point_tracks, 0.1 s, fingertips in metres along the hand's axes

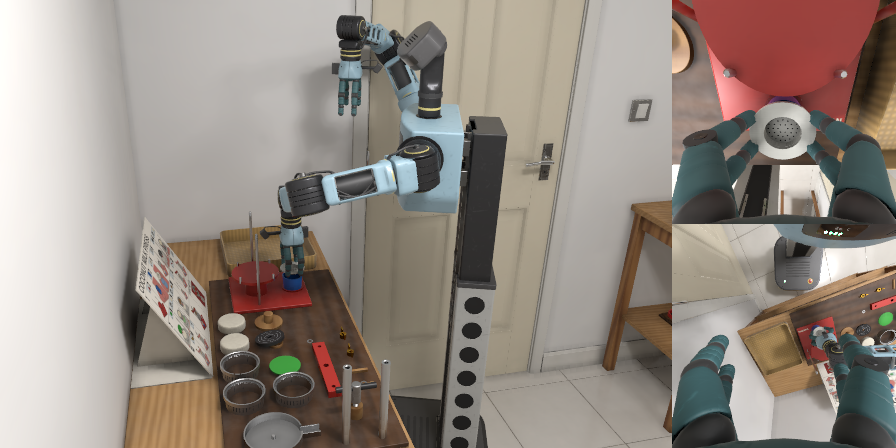R 41 -345 1857, -1 92 40, -13 40 -91, 112, tips 19 -66 131, 19 66 131, -19 66 131, -19 -66 131. L -130 125 1884, -1 91 40, -22 -40 89, 52, tips 19 33 131, 19 -36 131, -19 -35 131, -19 33 131. Base. Camera 967, 1 -92 -40
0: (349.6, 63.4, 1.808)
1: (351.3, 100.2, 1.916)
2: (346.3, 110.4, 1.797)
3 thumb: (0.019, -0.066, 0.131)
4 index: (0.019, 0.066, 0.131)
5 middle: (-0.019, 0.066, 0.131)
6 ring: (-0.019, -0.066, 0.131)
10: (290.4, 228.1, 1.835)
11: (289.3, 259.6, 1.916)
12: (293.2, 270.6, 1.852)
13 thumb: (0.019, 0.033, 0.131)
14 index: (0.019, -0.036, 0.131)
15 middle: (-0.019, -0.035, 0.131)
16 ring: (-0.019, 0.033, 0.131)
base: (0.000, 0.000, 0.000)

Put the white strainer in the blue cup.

0: (349.6, 63.4, 1.808)
1: (351.3, 100.2, 1.916)
2: (346.3, 110.5, 1.797)
10: (290.4, 229.5, 1.838)
11: (289.8, 261.9, 1.912)
12: (292.8, 270.7, 1.861)
13 thumb: (0.019, 0.022, 0.129)
14 index: (0.019, -0.019, 0.128)
15 middle: (-0.019, -0.018, 0.128)
16 ring: (-0.019, 0.016, 0.127)
